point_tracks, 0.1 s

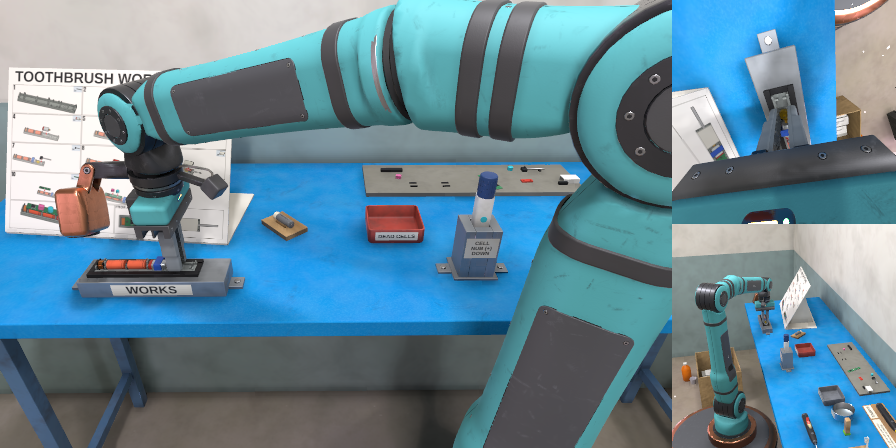R -243 54 695, 0 85 53, 1 53 -85, 12. Camera 460, 0 -85 -53
0: (159.3, 188.0, 0.632)
1: (178.2, 252.2, 0.708)
2: (172.2, 264.6, 0.681)

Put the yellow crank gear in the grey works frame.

0: (159.3, 188.1, 0.632)
1: (179.3, 250.1, 0.713)
2: (171.0, 267.1, 0.676)
